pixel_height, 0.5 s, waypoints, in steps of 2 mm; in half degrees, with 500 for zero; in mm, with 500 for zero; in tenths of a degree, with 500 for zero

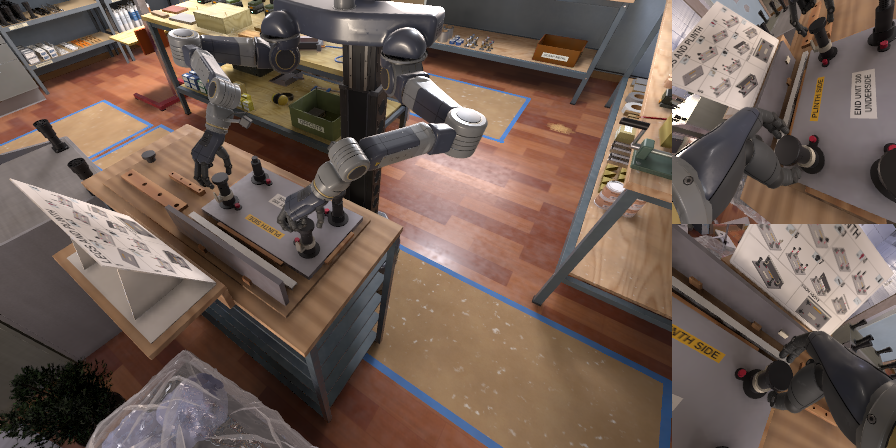R -372 612 743, 0 100 0, -59 0 -80, 56, tips 15 11 124, 23 82 125, 6 82 125, -10 41 65, -21 40 58. L -103 611 546, 0 100 0, 100 0 4, 57, tips 15 -11 125, 24 -82 126, 6 -82 125, -10 -41 65, -21 -40 59. Base. Camera 1605, -3 75 67, 100 4 0

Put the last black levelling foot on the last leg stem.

R218177496500453500501t500500500i500500500m500501500r500500500l500499501 L303220504500499500502t500501500i500499500m500498500r500500501l501500500 B500500500
